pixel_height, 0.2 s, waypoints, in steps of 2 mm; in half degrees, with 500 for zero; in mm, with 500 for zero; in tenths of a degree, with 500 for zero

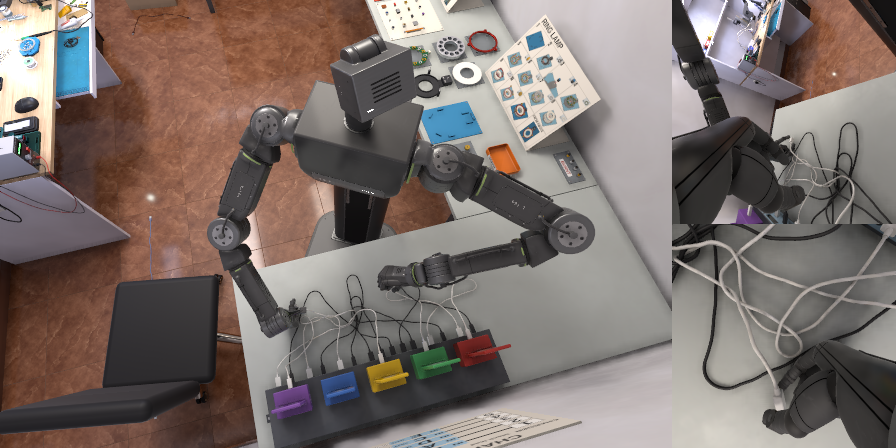R -150 1301 234, 3 62 78, 18 77 -61, 14, tips 13 20 105, 13 57 105, 6 37 62, -8 34 55, -18 33 50. L 141 1094 254, -15 94 -31, 90 0 -43, 16, tips 12 -20 105, 13 -59 105, 5 -37 62, -8 -34 55, -18 -32 50. Base. Camera 2103, -1 93 38, 100 1 0

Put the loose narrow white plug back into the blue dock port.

R294305401500500500501t500500500i499503501m500500499r500500500l500500499 L387285504500500500501t500501499i500500500m500500500r500500500l501500499
